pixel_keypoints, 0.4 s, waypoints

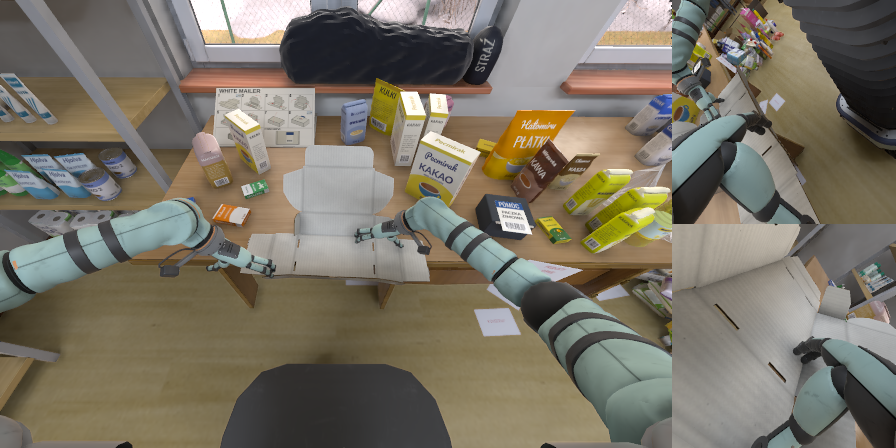R 128 59 751, 1 49 87, -99 -11 8, 81, tips 15 -26 94, 18 105 93, 1 104 93. L -225 117 596, -17 58 79, -98 -11 -14, 81, tips 13 31 89, 18 -110 90, 3 -111 90. Base. Head 0 48. Camera 1397, 0 -60 -80

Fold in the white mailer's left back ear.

R547503519558534515525529517t498513507i499489505m501497502 L402554583390583574427589567t500500500i501500500m500499500 B500500500
